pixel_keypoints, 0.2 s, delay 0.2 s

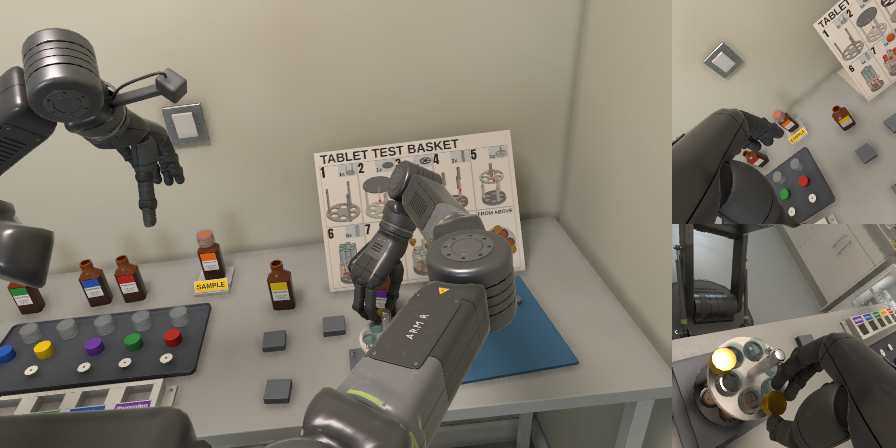R 81 149 929, 11 85 52, -77 40 -50, 21, tips 12 29 123, 24 66 125, 6 63 124, -10 41 58, -22 41 53. L -235 -39 728, 12 85 51, -2 52 -85, 96, tips 15 12 123, 21 -106 124, 4 -106 125, -13 -107 122, -28 -104 102. Base. Camera 721, -11 -85 -51

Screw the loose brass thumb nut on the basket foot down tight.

R542542500553619498539634501t500503500i500500500m500499499r500500500l501500500 L301330499 B500500500
